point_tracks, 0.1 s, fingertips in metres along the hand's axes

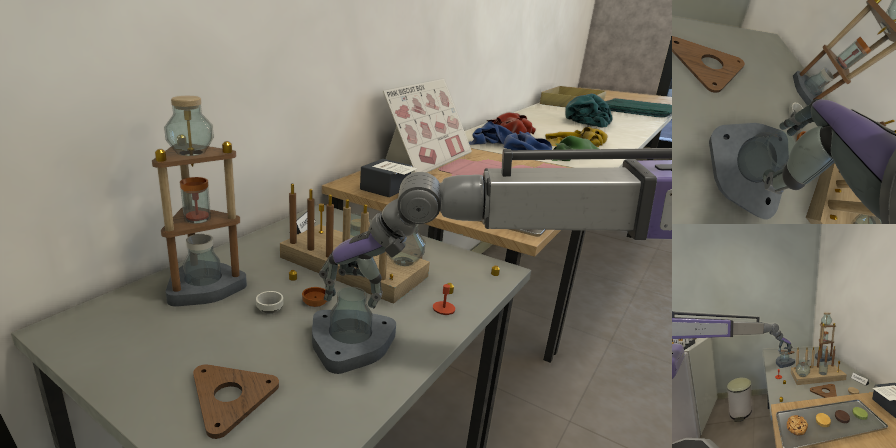R 26 131 926, 1 91 41, -93 -14 33, 66, tips 15 7 122, 24 88 123, 6 87 123, -9 31 77, -18 32 69. Base. Camera 587, 2 -92 -40
0: (349.9, 235.3, 0.877)
1: (372.1, 299.7, 0.911)
2: (327.6, 290.8, 0.940)
3 thumb: (0.015, 0.007, 0.122)
4 index: (0.024, 0.088, 0.123)
5 middle: (0.006, 0.087, 0.123)
6 ring: (-0.009, 0.031, 0.077)
7 little: (-0.018, 0.032, 0.069)
base: (0.000, 0.000, 0.000)

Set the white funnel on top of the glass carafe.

0: (350.0, 234.6, 0.876)
1: (372.3, 299.2, 0.910)
2: (327.6, 290.1, 0.939)
5 middle: (0.006, 0.088, 0.123)
6 ring: (-0.009, 0.031, 0.078)
7 little: (-0.018, 0.032, 0.071)
